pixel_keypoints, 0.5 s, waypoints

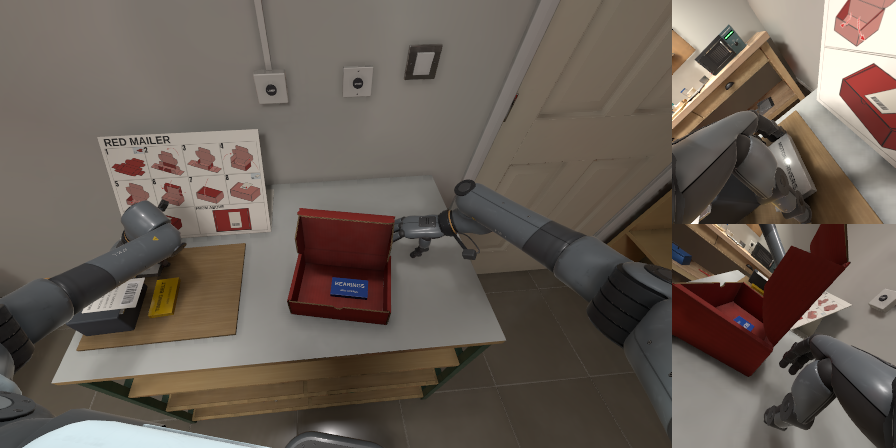R 176 68 807, -26 58 78, -94 -34 -6, 62, tips 17 8 124, 27 86 125, 6 86 125, -16 86 121. L -528 112 810, 0 65 76, 100 -7 5, 96, tips 17 13 122, 29 -102 125, 6 -107 124, -18 -107 121. Base. Head 9 50. Camera 1516, 0 -64 -76

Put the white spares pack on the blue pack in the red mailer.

R584498501578544501547527500t500500500i500500500m500500500r500500500 L283519501328557501288562502t500490503i500505501m500506500r501508500 B500500500 E500500
